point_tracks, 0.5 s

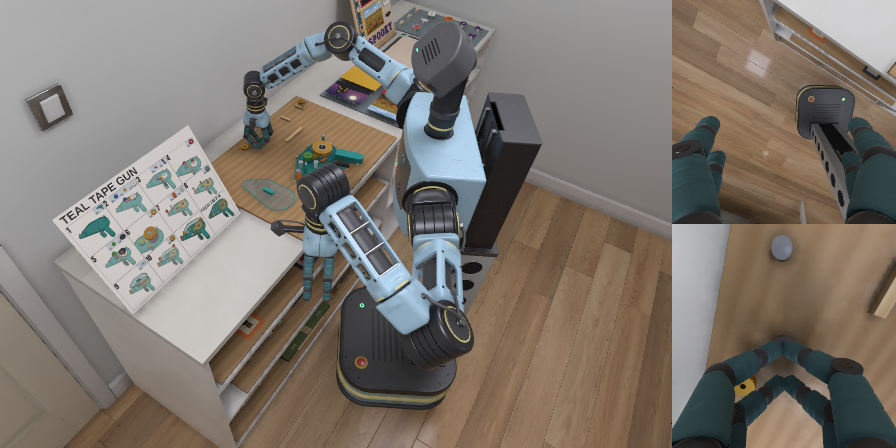R -264 -280 1612, -6 66 75, 98 19 -10, 0, tips 19 -9 130, 19 6 130, -19 6 130, -19 -5 130. L -33 87 947, -5 66 75, 4 -75 66, 112, tips 19 66 131, 19 -66 131, -19 -66 131, -19 66 131. Base. Camera 1064, 6 -66 -75
0: (255.5, 111.7, 1.522)
1: (255.2, 140.5, 1.613)
2: (260.8, 141.5, 1.611)
3: (0.019, -0.009, 0.130)
4: (0.019, 0.006, 0.130)
5: (-0.019, 0.006, 0.130)
6: (-0.019, -0.005, 0.130)
10: (320.2, 227.1, 0.857)
11: (320.5, 240.9, 0.991)
12: (316.0, 293.9, 0.903)
13: (0.019, 0.066, 0.131)
14: (0.019, -0.066, 0.131)
15: (-0.019, -0.066, 0.131)
16: (-0.019, 0.066, 0.131)
base: (0.000, 0.000, 0.000)

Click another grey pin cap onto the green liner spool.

0: (259.6, 105.6, 1.497)
1: (259.1, 135.2, 1.588)
2: (264.7, 136.5, 1.585)
3: (0.019, 0.000, 0.126)
4: (0.019, -0.008, 0.123)
5: (-0.019, -0.008, 0.123)
6: (-0.019, 0.009, 0.123)
10: (320.0, 227.0, 0.857)
11: (320.3, 240.9, 0.991)
12: (315.8, 293.9, 0.903)
